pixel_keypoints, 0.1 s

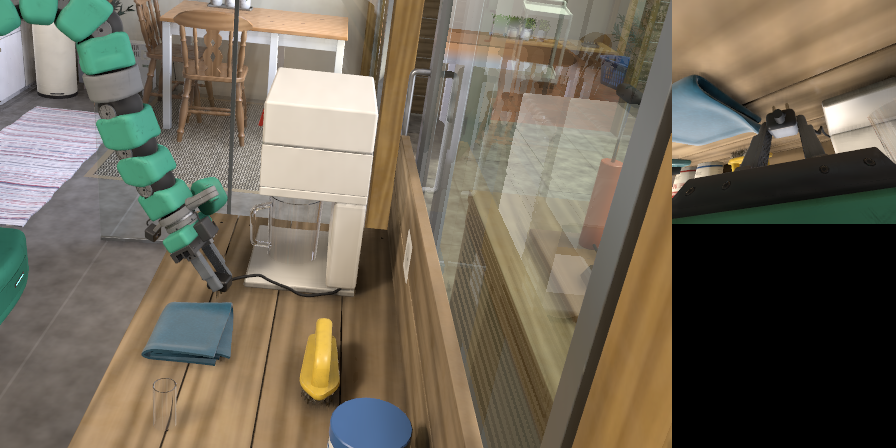R -217 102 1327, 51 83 23, 24 -39 89, 35. Camera 1579, 10 -90 -43

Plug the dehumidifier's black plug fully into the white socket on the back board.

R352496479386583481392570477
